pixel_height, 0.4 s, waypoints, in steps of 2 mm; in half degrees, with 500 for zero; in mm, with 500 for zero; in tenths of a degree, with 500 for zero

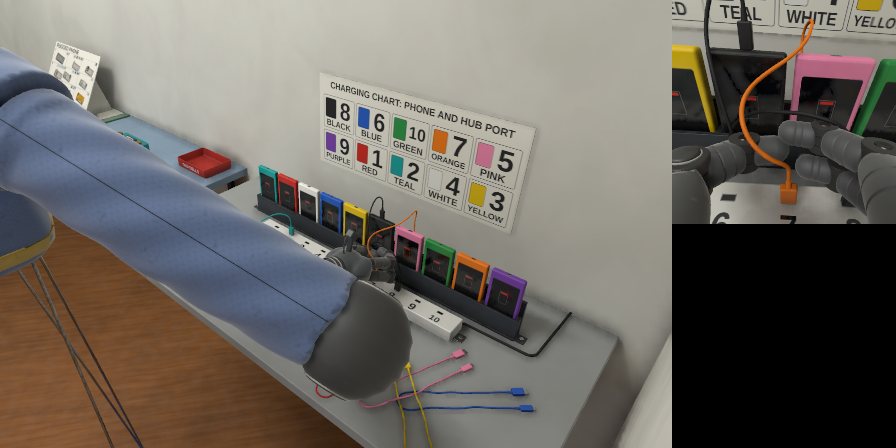R 114 721 972, 62 33 71, 76 0 -65, 0, tips 0 -7 159, 15 5 161, -15 21 160. Base. Camera 1661, 0 54 84, 100 -1 0

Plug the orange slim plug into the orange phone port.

R373256477t500504496i500494497m500496499 B500500500
